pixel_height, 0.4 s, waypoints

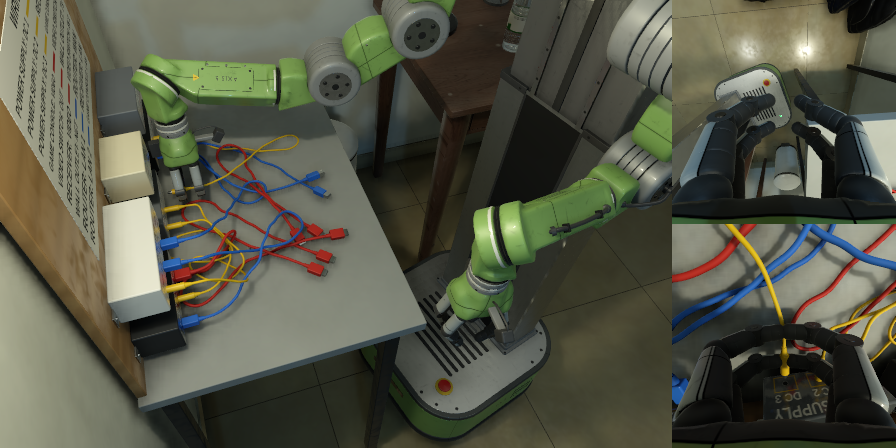R -296 820 746, 5 99 -15, 30 -15 -94, 0, tips 18 -5 130, 18 5 130, -18 10 129, -18 -9 129. L 218 791 417, 0 100 0, -98 0 -20, 20, tips 18 18 147, 18 -18 147, -18 -18 147, -18 18 147. Base. Camera 841, 0 78 63, 100 0 0

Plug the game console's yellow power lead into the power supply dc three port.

R190191020500500500501t500523479i500466464m500466470r500534469 L465327051500500500501t500499500i500499501m500500500r500501500 B500500500
